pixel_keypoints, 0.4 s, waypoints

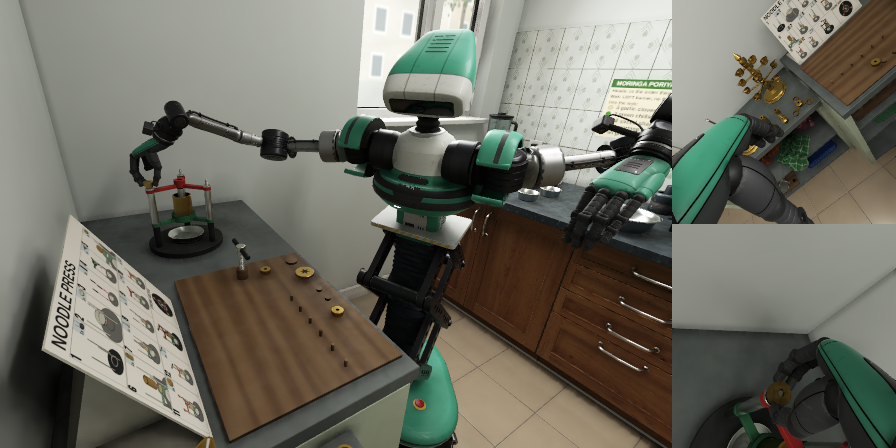R -554 -125 996, -5 92 38, -99 -10 11, 21, tips 13 29 124, 24 66 125, 6 65 125, -10 40 58, -21 40 52. L 436 16 572, -5 92 39, 90 -12 42, 96, tips 15 12 123, 21 -106 124, 4 -106 125, -13 -107 122, -28 -104 102. Base. Camera 539, 5 -92 -39

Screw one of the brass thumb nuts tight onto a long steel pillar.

R306374497315437492311434504t501501500i500499500m500499500r500500500l500500500 L780408499 B500500500
